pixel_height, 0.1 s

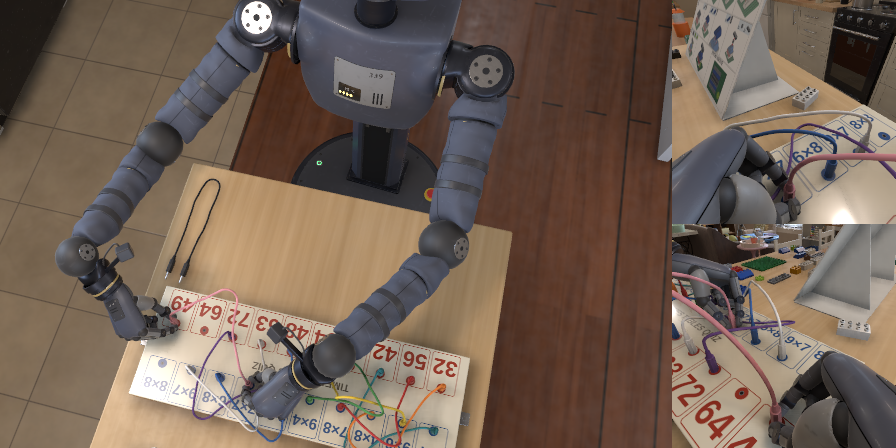R -339 1240 291, 58 81 9, 14 0 -99, 0, tips 14 37 123, 16 57 125, 7 45 63, -10 42 56, -22 42 51. L -179 1239 170, -51 81 29, 49 0 87, 0, tips 15 -36 124, 16 -56 125, 7 -44 63, -10 -43 56, -22 -42 51. Base. Camera 1291, -1 93 37, 100 1 0

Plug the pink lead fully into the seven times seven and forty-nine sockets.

R170320055500500500501t504527487i506472485m500500500r500500500l500500500 L249384055500500500501t502475490i505526487m500500500r500500501l500500500 B500500500
